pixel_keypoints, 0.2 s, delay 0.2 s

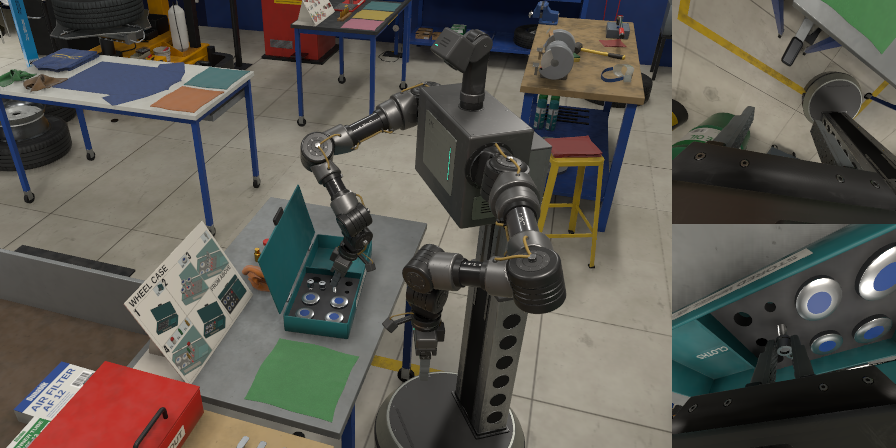R -1 179 2028, -31 73 62, -36 51 -78, 20. L 205 326 1509, 2 84 55, 2 -55 84, 79. Base. Camera 2168, -2 -84 -54

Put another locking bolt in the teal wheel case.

R511546502500582498498588506 L587646500 B500500500
